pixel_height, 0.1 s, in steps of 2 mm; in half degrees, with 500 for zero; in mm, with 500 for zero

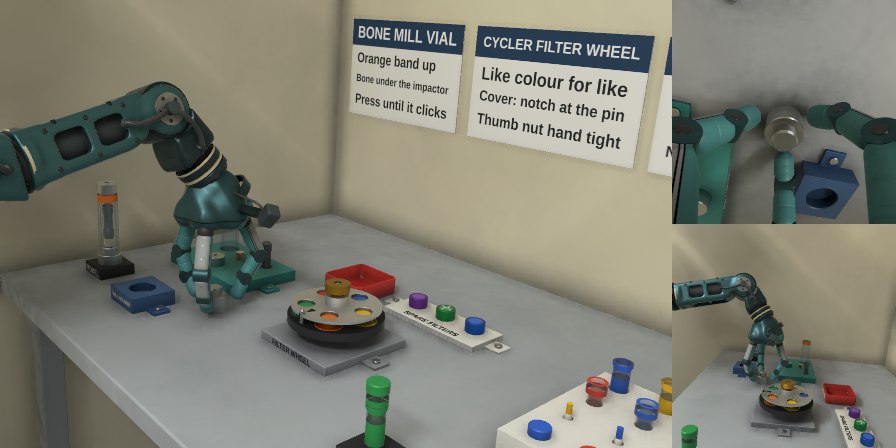R -142 354 873, 0 100 0, -91 0 -43, 45, tips 0 -31 152, 26 15 153, -26 15 152. Camera 1230, 1 28 96, 100 -5 0

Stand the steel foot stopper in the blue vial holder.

R212291437500500500491t500505500i496497500m504498500
